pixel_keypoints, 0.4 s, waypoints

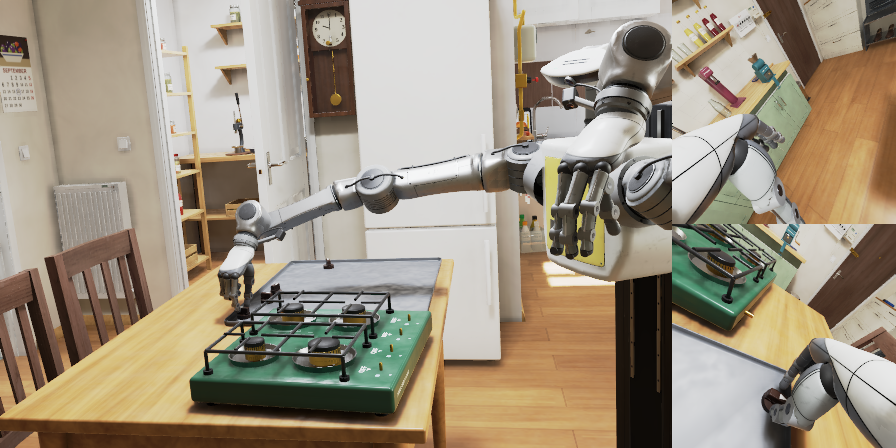R -239 205 1763, 8 98 18, -46 19 -86, 14, tips 15 28 135, 16 70 135, 7 47 80, -11 43 71. L 306 13 844, 8 98 18, 69 -19 70, 104, tips 9 10 133, 25 -112 135, 6 -113 135, -11 -113 131. Base. Camera 539, -8 -98 -18

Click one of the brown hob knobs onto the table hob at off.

R401555501408621498403624504t502509500i500492500m500500500r500500500 L747367500 B500500500
